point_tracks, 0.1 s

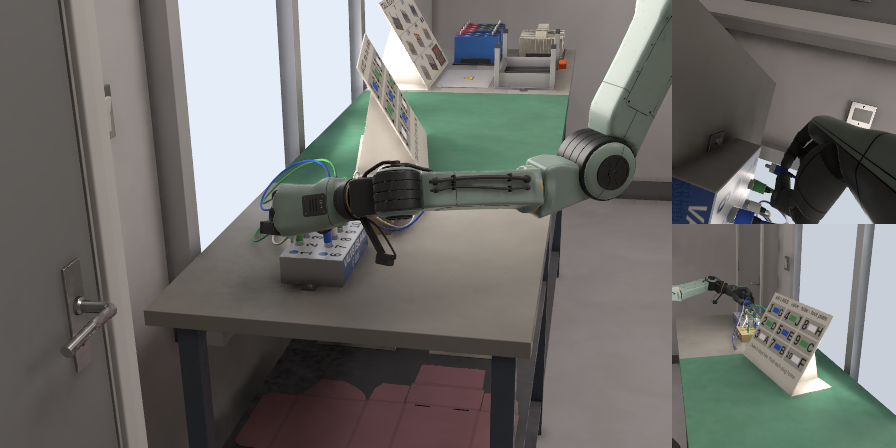R -77 1 1645, -22 9 97, -97 6 -23, 0, tips 23 41 128, 25 67 131, 8 54 75, -14 52 67. Base. Camera 673, -4 -94 -35
0: (302.9, 216.6, 1.528)
1: (295.3, 222.9, 1.647)
2: (283.6, 223.7, 1.642)
3: (0.023, 0.041, 0.128)
4: (0.025, 0.067, 0.131)
5: (0.008, 0.054, 0.075)
6: (-0.014, 0.052, 0.067)
base: (0.000, 0.000, 0.000)

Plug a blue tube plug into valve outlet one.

0: (301.8, 223.2, 1.530)
1: (295.4, 227.7, 1.649)
2: (283.4, 228.9, 1.645)
3: (0.024, 0.049, 0.126)
4: (0.026, 0.059, 0.127)
6: (-0.014, 0.052, 0.068)
